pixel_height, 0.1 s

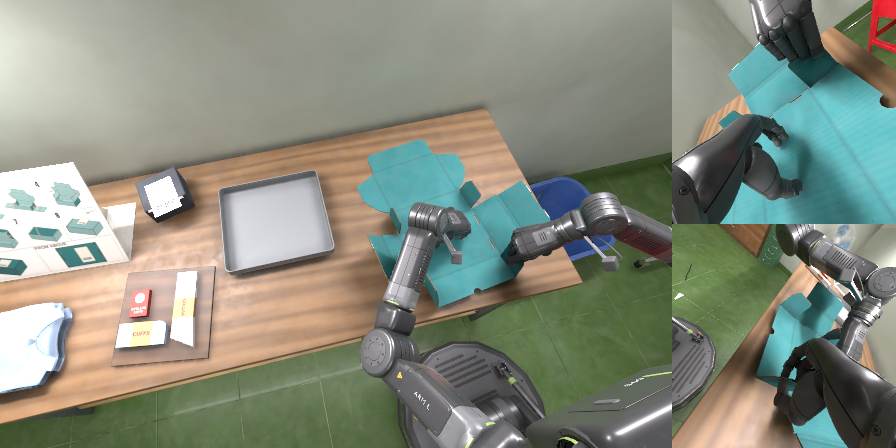R 447 857 303, 0 100 0, -98 0 -18, 0, tips 18 37 106, 20 52 107, 6 45 63, -10 42 56, -22 42 51. L 289 893 379, 0 100 1, -90 0 -43, 61, tips 15 -7 124, 23 -85 125, 6 -81 124, -10 -40 64, -21 -39 58. Base. Camera 910, -2 90 43, 100 3 0

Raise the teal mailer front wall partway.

R510247059500500500500t500506497i500495498m500500500r500501500l501500501 L445241001499500500484t500488500i499506500m500501500r500500497l501500498
